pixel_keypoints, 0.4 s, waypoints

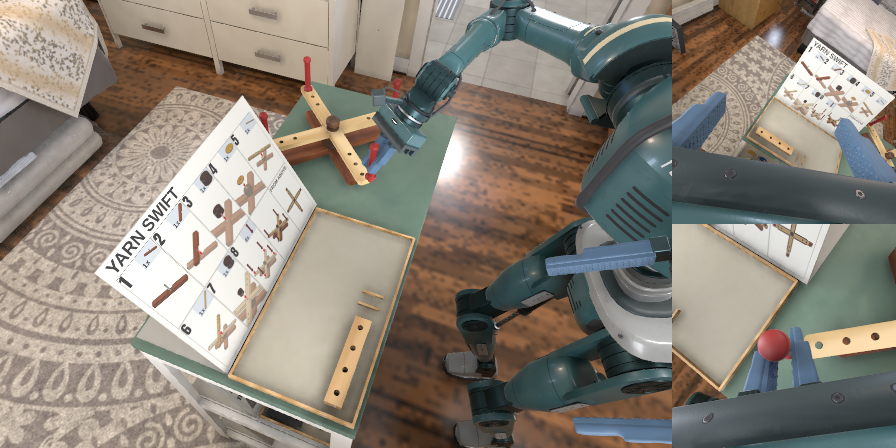R 74 -125 900, -54 68 50, -43 -73 53, 14. L 187 90 331, -87 18 46, 4 -91 42, 110. Base. Camera 777, 2 -60 -80

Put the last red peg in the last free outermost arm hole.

R568340504536412508531402500 L900656500 B500500500
